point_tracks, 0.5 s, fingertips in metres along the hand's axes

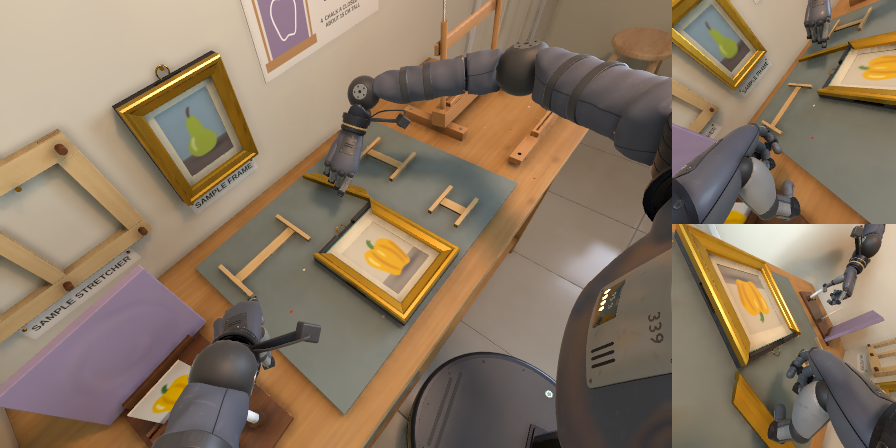R 22 -98 853, -13 53 84, -29 79 -54, 25, tips 16 19 106, 16 75 108, 7 43 74, -10 41 66, -21 40 59. L -124 201 596, 12 59 80, 35 73 -59, 25, tips 16 -19 107, 17 -75 108, 6 -44 74, -10 -40 66, -21 -39 60. Base. Camera 691, -11 -59 -80
0: (351.6, 150.4, 0.753)
1: (346.0, 177.9, 0.865)
2: (341.2, 190.8, 0.841)
3 thumb: (0.016, 0.019, 0.106)
4 index: (0.016, 0.075, 0.108)
5 middle: (0.007, 0.043, 0.074)
6 ring: (-0.010, 0.041, 0.066)
7 little: (-0.021, 0.040, 0.059)
10: (241.3, 311.1, 0.500)
11: (267.3, 349.3, 0.583)
12: (261.4, 325.4, 0.609)
13 thumb: (0.016, -0.019, 0.107)
14 index: (0.017, -0.075, 0.108)
15 middle: (0.006, -0.044, 0.074)
16 ring: (-0.010, -0.040, 0.066)
17 little: (-0.021, -0.039, 0.060)
base: (0.000, 0.000, 0.000)

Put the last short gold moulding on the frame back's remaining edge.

0: (338.8, 147.0, 0.795)
1: (337.4, 171.7, 0.910)
2: (329.1, 183.2, 0.889)
3 thumb: (0.016, 0.020, 0.107)
10: (241.3, 311.2, 0.500)
11: (267.3, 349.3, 0.583)
12: (261.5, 325.4, 0.609)
14 index: (0.017, -0.075, 0.107)
16 ring: (-0.010, -0.041, 0.066)
